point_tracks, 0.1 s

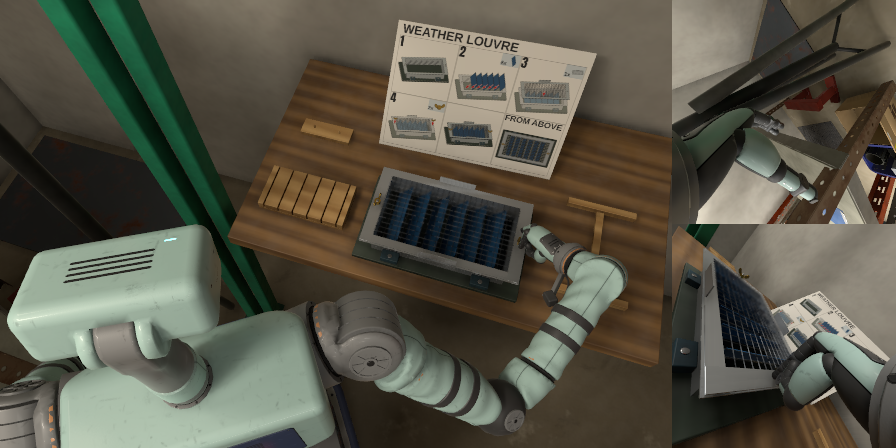R 389 45 1101, -10 17 98, -45 -89 11, 0, tips 18 37 68, 15 39 104, 5 37 63. L -456 227 1288, -56 81 17, 49 49 -72, 81, tips 13 10 103, 18 -89 104, 3 -90 105. Base. Camera 1968, -5 -45 -89
0: (550.6, 236.0, 0.983)
1: (523.9, 248.6, 1.100)
2: (519.3, 240.1, 1.102)
3: (0.018, 0.037, 0.068)
4: (0.015, 0.039, 0.104)
5: (0.005, 0.037, 0.063)
10: (173.1, 277.2, 1.268)
11: (153.1, 329.3, 1.252)
12: (143.4, 304.0, 1.325)
13: (0.013, 0.010, 0.103)
14: (0.018, -0.089, 0.104)
15: (0.003, -0.090, 0.105)
base: (0.000, 0.000, 0.000)

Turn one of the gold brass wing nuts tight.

0: (545.4, 232.8, 0.987)
1: (519.1, 245.8, 1.104)
2: (514.5, 237.3, 1.106)
3: (0.018, 0.037, 0.067)
4: (0.014, 0.042, 0.105)
10: (173.0, 277.1, 1.268)
11: (153.0, 329.3, 1.252)
12: (143.4, 303.9, 1.325)
15: (0.003, -0.089, 0.105)
